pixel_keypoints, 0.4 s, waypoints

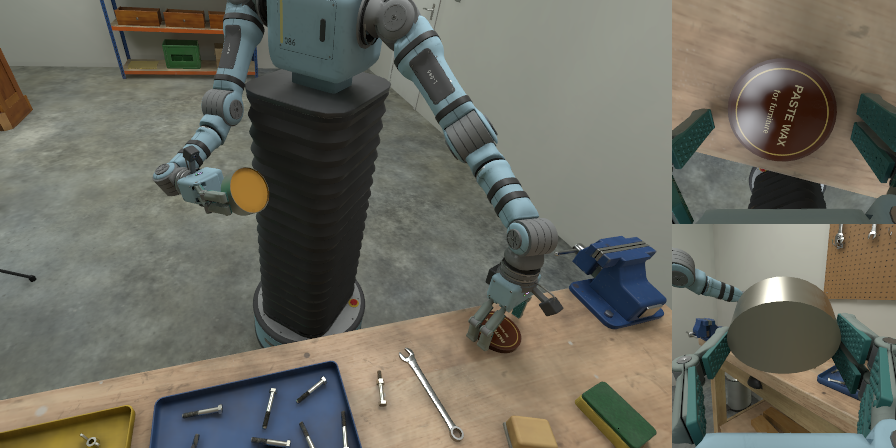R -187 -63 693, 85 17 -49, -51 48 -71, 90. L 335 217 718, 0 84 54, -84 29 -46, 120. Camera 606, 8 -77 -63

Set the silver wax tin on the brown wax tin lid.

R367441500423437494389467507 L667559453620646444667618452
